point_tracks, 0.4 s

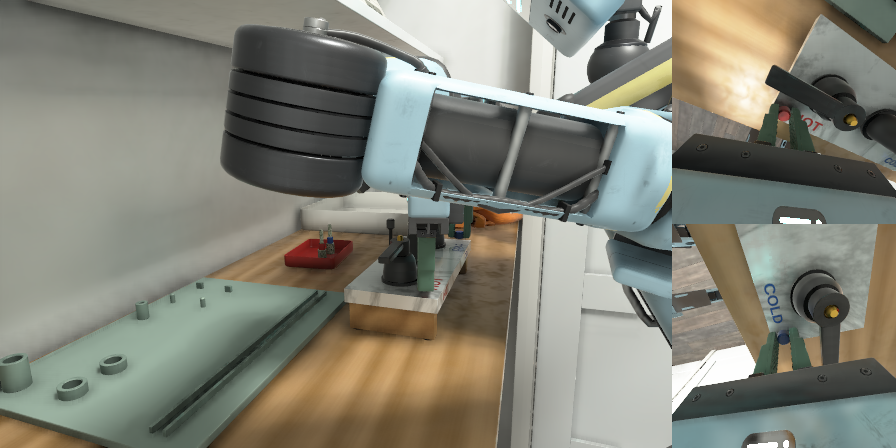R 231 13 872, 4 98 22, -92 -5 39, 17. L 119 72 616, 2 98 21, 15 -21 97, 16. Base. Camera 287, -3 -98 -21
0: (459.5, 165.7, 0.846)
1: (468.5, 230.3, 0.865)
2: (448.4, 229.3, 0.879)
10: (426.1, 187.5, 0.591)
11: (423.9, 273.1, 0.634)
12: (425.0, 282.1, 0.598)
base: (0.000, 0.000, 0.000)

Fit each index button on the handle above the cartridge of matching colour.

0: (451.7, 132.2, 0.828)
1: (456.5, 198.8, 0.850)
2: (445.4, 198.5, 0.858)
10: (419.1, 137.9, 0.593)
11: (417.5, 227.9, 0.628)
12: (417.9, 231.3, 0.608)
